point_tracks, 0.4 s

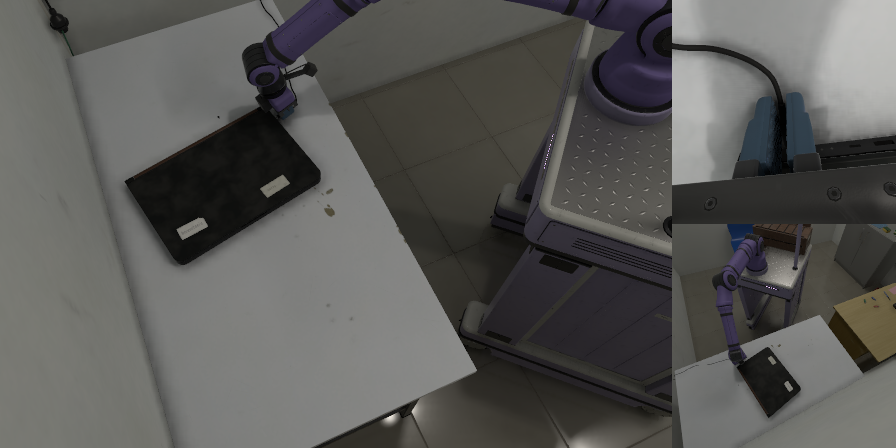R -130 -288 1418, 19 35 92, 59 71 -39, 9. Camera 1138, -1 -47 -88
0: (269.4, 81.7, 1.308)
1: (280.5, 105.5, 1.424)
2: (286.7, 112.6, 1.413)

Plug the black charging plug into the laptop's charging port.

0: (267.8, 82.6, 1.307)
1: (279.9, 107.5, 1.421)
2: (284.3, 112.5, 1.413)
